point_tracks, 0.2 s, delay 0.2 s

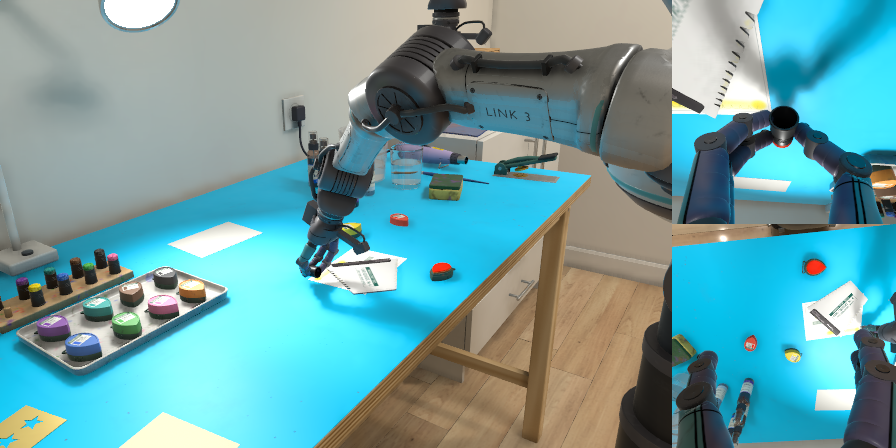R 158 -191 819, 3 93 36, -59 30 -75, 83, tips 0 -50 96, 8 49 97, -8 49 97. L -36 65 814, -28 77 57, -62 31 -72, 12, tips 0 11 96, 8 -12 96, -8 -11 97. Camera 377, -3 -93 -36
0: (445.2, 7.0, 0.776)
1: (456.9, 89.7, 0.858)
2: (425.8, 98.8, 0.781)
3: (0.000, -0.050, 0.096)
4: (0.008, 0.049, 0.097)
5: (-0.008, 0.049, 0.097)
10: (333.4, 202.1, 0.745)
11: (303.7, 271.1, 0.802)
12: (317.8, 263.1, 0.825)
13: (0.000, 0.011, 0.096)
14: (0.008, -0.012, 0.096)
15: (-0.008, -0.011, 0.097)

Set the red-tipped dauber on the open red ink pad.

0: (445.3, 6.9, 0.776)
1: (457.0, 89.6, 0.858)
2: (425.9, 98.8, 0.780)
10: (338.2, 185.7, 0.733)
11: (327.0, 256.7, 0.801)
12: (333.3, 249.0, 0.816)
13: (0.000, 0.003, 0.093)
14: (0.008, -0.006, 0.095)
15: (-0.008, -0.004, 0.095)
